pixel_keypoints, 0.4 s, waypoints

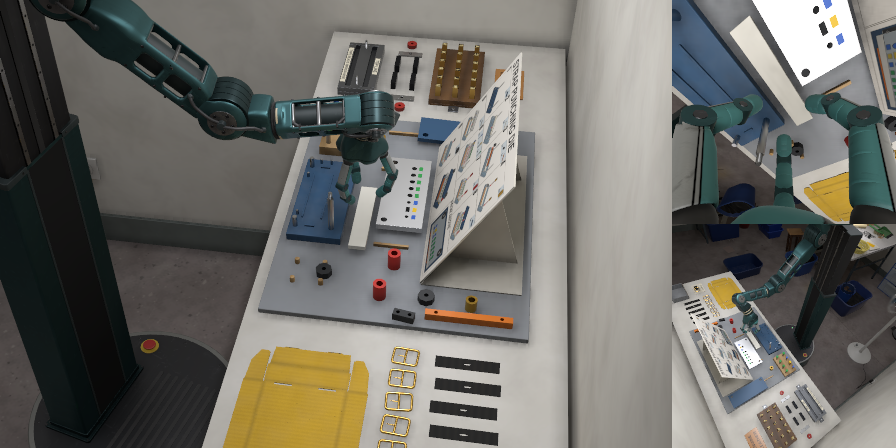R 52 -70 1908, 2 73 68, 31 64 -70, 52, tips 0 -34 153, 29 17 153, -29 17 153. Base. Camera 1358, -2 -73 -68

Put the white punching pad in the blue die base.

R519414522511465522527501521t500499500i500501500m500501500
